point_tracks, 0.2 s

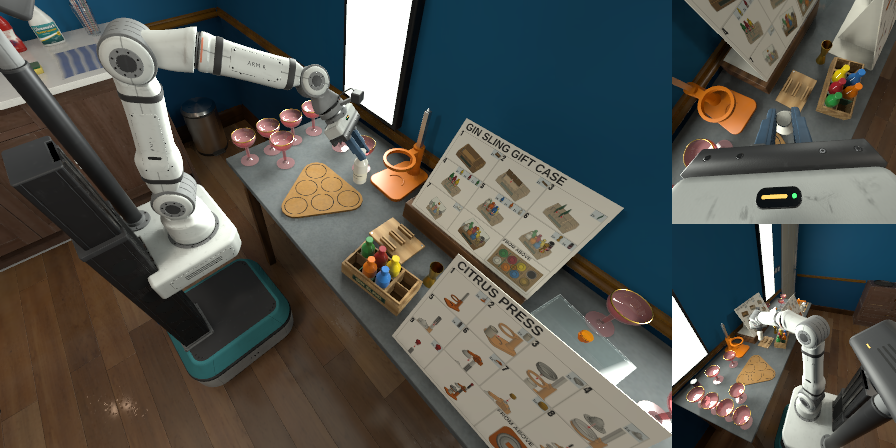R 73 -195 870, 58 64 49, -33 75 -58, 20. Base. Camera 857, 0 -62 -79
0: (336.2, 115.9, 0.811)
1: (363.9, 147.1, 0.882)
2: (359.7, 156.2, 0.858)
base: (0.000, 0.000, 0.000)

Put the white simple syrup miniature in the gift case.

0: (330.8, 129.9, 0.790)
1: (358.0, 164.6, 0.851)
2: (355.2, 169.3, 0.840)
base: (0.000, 0.000, 0.001)
